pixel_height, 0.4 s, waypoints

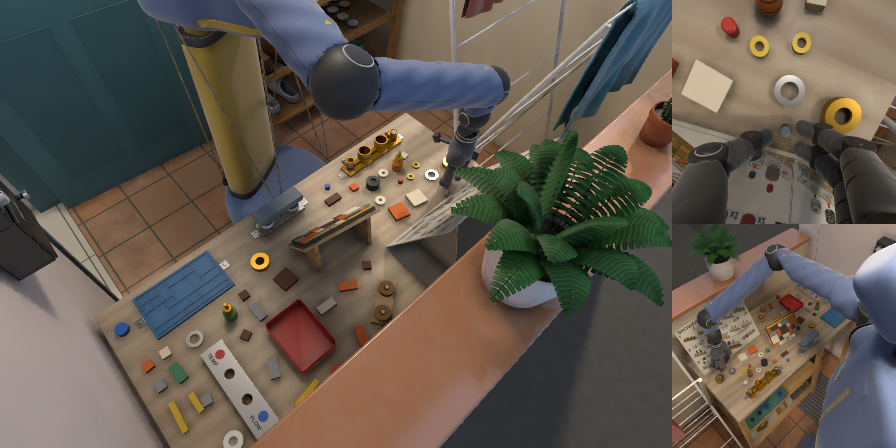R 351 976 806, 2 100 4, 55 -4 84, 26, tips 0 -25 176, 15 24 178, -15 24 178. Base. Camera 1009, 0 84 55, 100 -1 0

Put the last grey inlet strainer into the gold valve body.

R448181020500500500501t500500500i500500500m500500500 B500500500
